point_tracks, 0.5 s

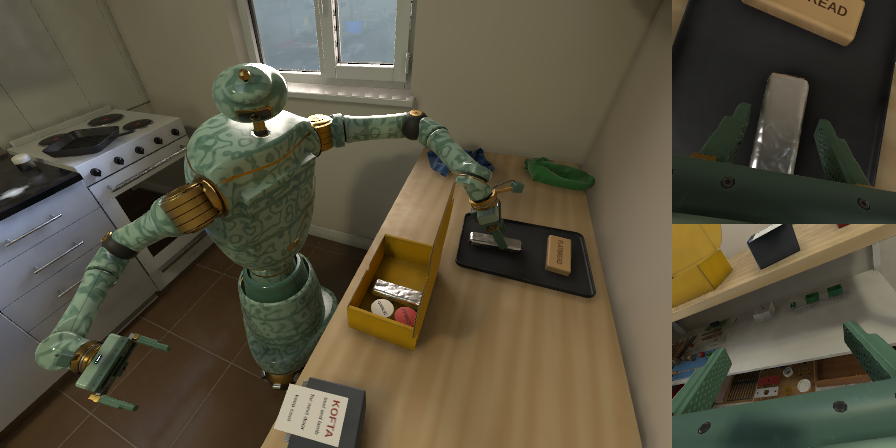R -410 332 672, 97 25 -7, -24 77 -60, 110. L 479 35 886, 56 75 36, -36 61 -71, 63. Base. Camera 670, -7 -77 -63
0: (97.3, 359.2, 0.680)
1: (164.5, 344.9, 0.711)
2: (128.4, 408.1, 0.633)
10: (485.1, 203.0, 0.843)
11: (501.4, 244.6, 0.857)
12: (500.9, 226.2, 0.915)
base: (0.000, 0.000, 0.000)

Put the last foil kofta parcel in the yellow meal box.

10: (484.6, 208.3, 0.854)
11: (500.8, 249.3, 0.867)
12: (500.3, 230.8, 0.926)
